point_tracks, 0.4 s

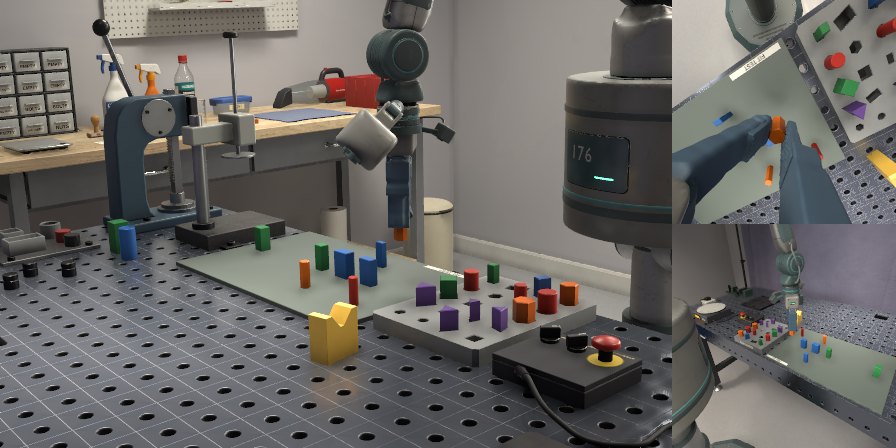R 97 -7 1322, 3 97 22, -17 23 -96, 17. Base. Camera 425, -4 -97 -24
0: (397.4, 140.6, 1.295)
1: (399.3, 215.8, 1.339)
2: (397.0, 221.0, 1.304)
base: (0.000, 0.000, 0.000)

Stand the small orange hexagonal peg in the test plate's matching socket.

0: (452.8, 145.4, 1.230)
1: (453.0, 225.8, 1.265)
2: (450.8, 228.8, 1.246)
